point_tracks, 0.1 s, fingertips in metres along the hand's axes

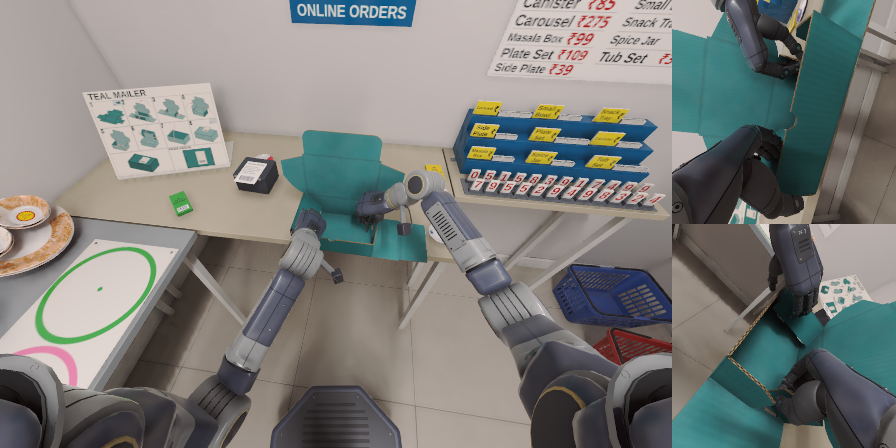R 99 -4 751, 6 44 90, -97 -18 15, 0, tips 13 39 123, 17 52 122, 2 49 124, -12 51 120, -28 53 109. L -91 28 709, -45 18 88, -51 75 -41, 65, tips 15 -6 125, 21 -88 126, 4 -85 126, -12 -87 122, -28 -88 109. Base. Head 0 50. Camera 1470, 0 -64 -77
0: (370.1, 201.3, 0.644)
1: (370.6, 222.2, 0.749)
2: (364.1, 221.1, 0.753)
3 thumb: (0.013, 0.039, 0.123)
4 index: (0.017, 0.052, 0.122)
5 middle: (0.002, 0.049, 0.124)
6 ring: (-0.012, 0.051, 0.120)
7 little: (-0.028, 0.053, 0.109)
10: (320.0, 225.8, 0.604)
11: (295.1, 244.3, 0.691)
12: (311.8, 221.6, 0.726)
13 thumb: (0.015, -0.006, 0.125)
14 index: (0.021, -0.088, 0.126)
15 middle: (0.004, -0.085, 0.126)
16 ring: (-0.012, -0.087, 0.122)
17 little: (-0.028, -0.088, 0.109)
base: (0.000, 0.000, 0.000)
head: (-0.002, 0.874)

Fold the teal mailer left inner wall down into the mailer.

0: (369.6, 202.6, 0.647)
1: (370.2, 223.4, 0.752)
2: (363.8, 222.3, 0.755)
3 thumb: (0.013, 0.060, 0.114)
4 index: (0.020, 0.038, 0.115)
5 middle: (0.005, 0.040, 0.119)
10: (314.0, 224.9, 0.601)
11: (290.1, 243.8, 0.691)
12: (312.3, 221.5, 0.729)
13 thumb: (0.015, -0.004, 0.124)
14 index: (0.021, -0.091, 0.126)
15 middle: (0.005, -0.095, 0.125)
16 ring: (-0.012, -0.091, 0.121)
17 little: (-0.028, -0.092, 0.108)
